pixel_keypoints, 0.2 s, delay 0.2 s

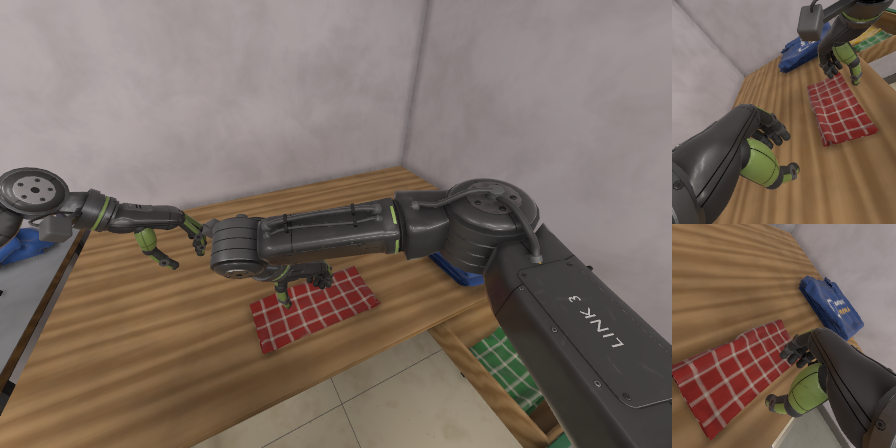R -72 133 516, 0 81 59, 59 -48 65, 56, tips 15 11 125, 21 82 125, 4 83 126, -12 82 122, -27 85 109. L -297 63 509, 20 78 59, -76 51 -40, 34, tips 15 -22 124, 21 -71 125, 4 -72 126, -13 -72 122, -28 -73 109. Base. Head 0 36. Camera 1318, 0 -81 -59

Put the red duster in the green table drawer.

R459526520451613516477578515t500500500i500500500m500500500r500500500l500500500 L317470521341554519365534514t500500501i500500500m500500499r500500501l500500500 B507571377 E500501
